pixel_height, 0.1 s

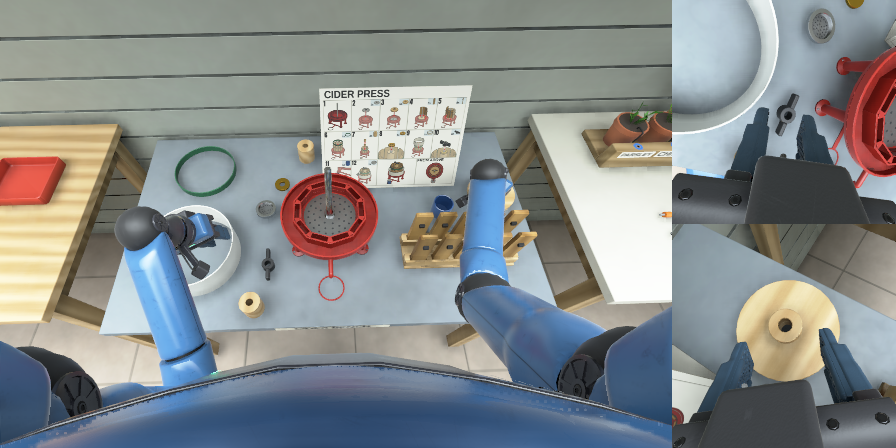R 457 778 557, 48 77 43, 67 0 -74, 65. L -276 680 338, 20 90 38, 89 -33 31, 30. Base. Camera 870, 0 88 48, 100 0 0

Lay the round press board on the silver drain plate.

R493184077 L216236189 B500500500
